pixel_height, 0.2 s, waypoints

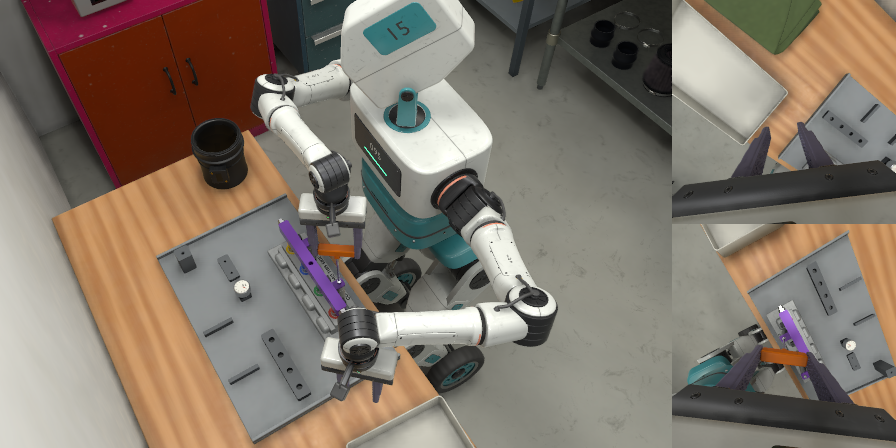R -57 1211 798, 0 100 0, -99 0 11, 79. L -12 1256 499, 0 100 0, -97 0 24, 50. Base. Camera 1464, -4 81 58, 100 5 0

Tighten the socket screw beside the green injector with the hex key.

R336250248500500500490
